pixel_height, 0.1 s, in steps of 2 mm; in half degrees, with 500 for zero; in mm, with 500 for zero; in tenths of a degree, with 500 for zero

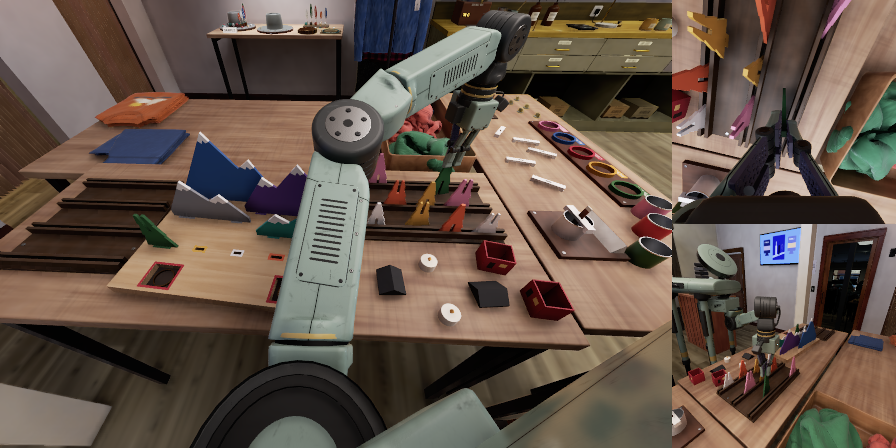R 288 334 537, 0 100 0, -24 0 97, 5. Base. Camera 1309, 0 73 68, 100 0 0

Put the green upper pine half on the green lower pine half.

R451156490500500500495 B500500500
